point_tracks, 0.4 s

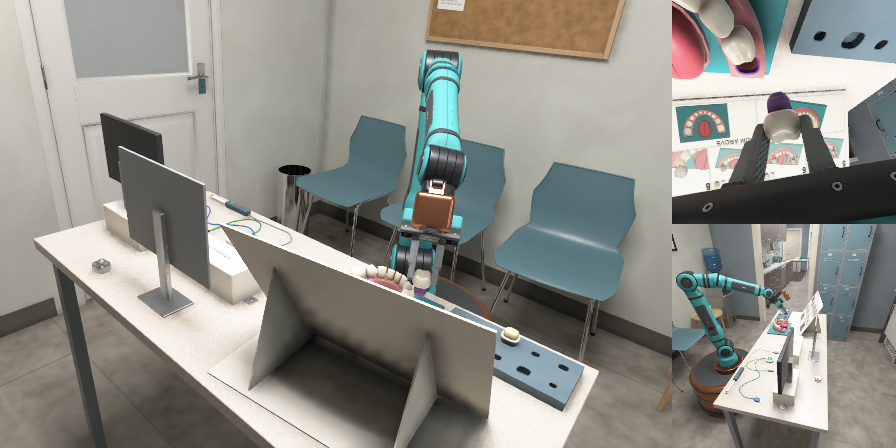R 162 96 866, -22 93 -29, 96 16 -22, 32. Base. Camera 569, 7 -91 -42
0: (432.1, 215.0, 0.901)
1: (407.7, 271.8, 0.871)
2: (435.8, 277.1, 0.860)
base: (0.000, 0.000, 0.000)

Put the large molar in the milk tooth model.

0: (427.5, 227.2, 0.915)
1: (400.3, 281.2, 0.892)
2: (409.9, 284.6, 0.883)
